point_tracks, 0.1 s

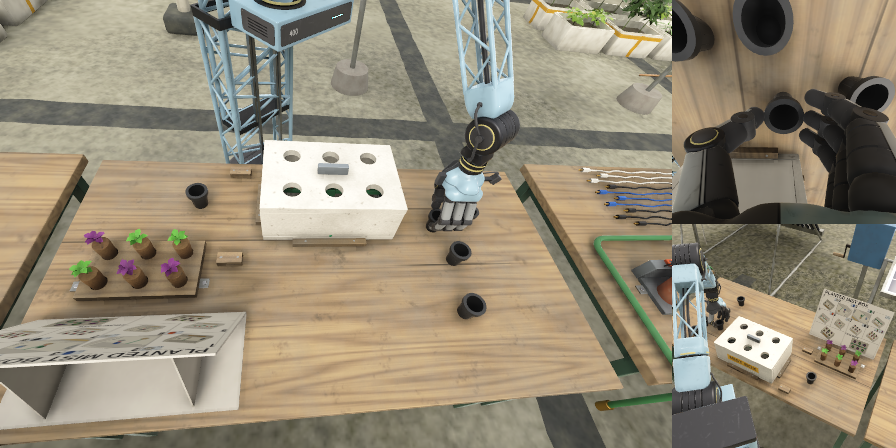R 295 -29 872, -12 60 79, 8 80 -60, 52, tips 0 -38 176, 30 34 178, 0 37 179, -30 34 178. Camera 716, 12 -58 -81
0: (458.4, 182.7, 0.777)
1: (436.3, 203.1, 0.893)
2: (443.5, 222.9, 0.850)
3: (0.000, -0.038, 0.176)
4: (0.030, 0.034, 0.178)
5: (0.000, 0.037, 0.179)
6: (-0.030, 0.034, 0.178)

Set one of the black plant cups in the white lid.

0: (459.3, 181.3, 0.773)
1: (437.8, 203.9, 0.884)
2: (443.5, 219.7, 0.850)
3: (0.000, -0.033, 0.175)
4: (0.030, 0.035, 0.178)
5: (0.000, 0.034, 0.177)
6: (-0.030, 0.035, 0.178)
